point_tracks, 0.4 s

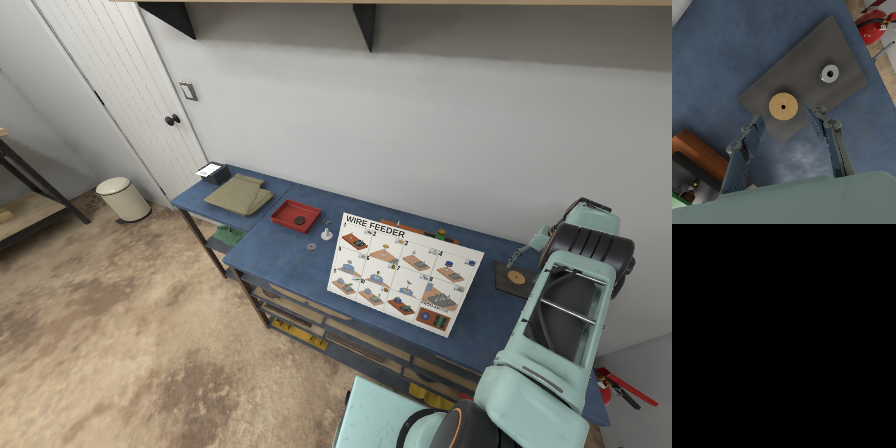R 676 165 803, 1 70 72, 68 52 -52, 72. Base. Camera 1543, 0 -70 -71
0: (545.8, 248.6, 0.717)
1: (509.7, 261.3, 0.827)
2: (538.2, 277.4, 0.779)
base: (0.000, 0.000, 0.000)

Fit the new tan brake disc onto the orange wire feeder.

0: (542.7, 251.2, 0.731)
1: (507.6, 263.4, 0.841)
2: (535.5, 279.4, 0.793)
